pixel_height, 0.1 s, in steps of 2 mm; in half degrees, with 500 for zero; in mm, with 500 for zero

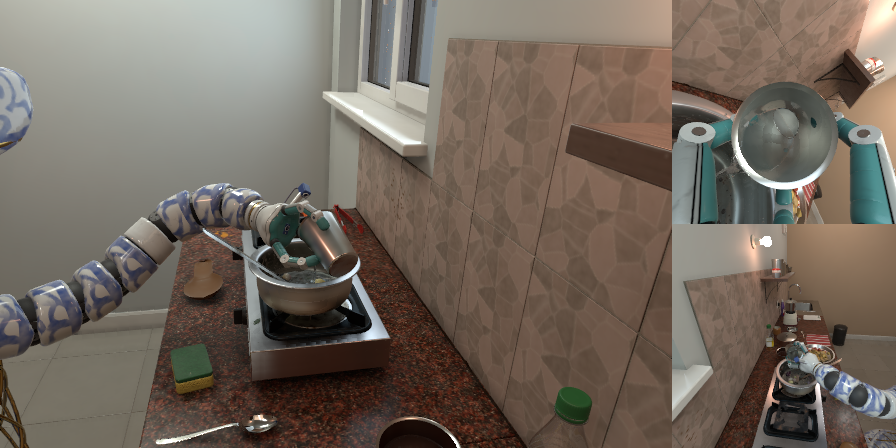R -11 351 775, 78 7 -63, -55 -41 -73, 61, tips 0 -42 146, 33 24 146, -28 16 145. Camera 1403, 1 37 93, 100 -3 0

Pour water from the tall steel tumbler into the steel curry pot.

R323241529511500505485t500518496i481485493m514492495
